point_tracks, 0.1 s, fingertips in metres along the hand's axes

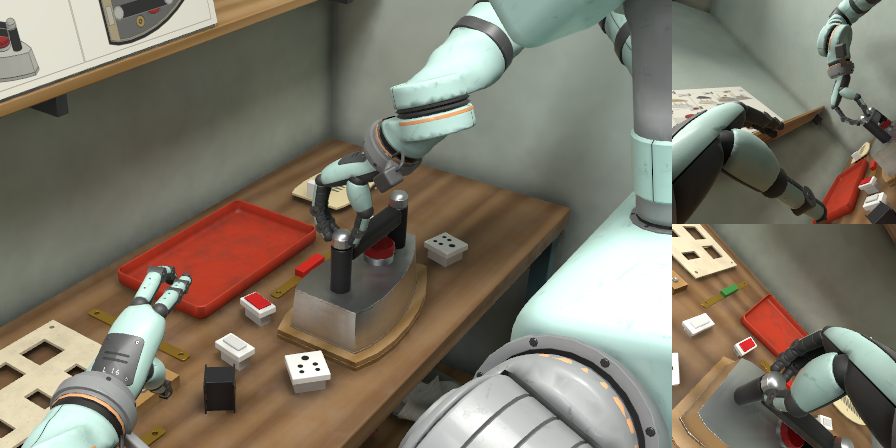R 7 11 1029, -2 87 49, -81 -30 50, 16, tips 12 25 104, 20 54 105, 5 53 105. L -147 99 809, 16 6 99, -12 99 -4, 81, tips 13 10 103, 18 -89 104, 3 -90 105. Base. Camera 650, 3 -87 -49
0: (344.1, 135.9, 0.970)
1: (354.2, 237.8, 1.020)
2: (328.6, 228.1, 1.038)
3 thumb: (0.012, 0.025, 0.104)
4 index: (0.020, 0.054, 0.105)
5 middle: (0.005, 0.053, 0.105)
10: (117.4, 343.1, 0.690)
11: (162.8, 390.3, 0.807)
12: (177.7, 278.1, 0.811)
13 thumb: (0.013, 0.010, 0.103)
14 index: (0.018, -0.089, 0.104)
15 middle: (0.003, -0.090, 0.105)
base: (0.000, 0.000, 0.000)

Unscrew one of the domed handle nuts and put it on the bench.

0: (344.9, 135.7, 0.970)
1: (351.3, 233.4, 1.027)
2: (332.7, 231.9, 1.030)
3 thumb: (0.014, 0.038, 0.100)
4 index: (0.019, 0.047, 0.103)
5 middle: (0.005, 0.045, 0.102)
10: (117.2, 343.5, 0.690)
11: (162.6, 390.6, 0.806)
12: (177.5, 278.4, 0.811)
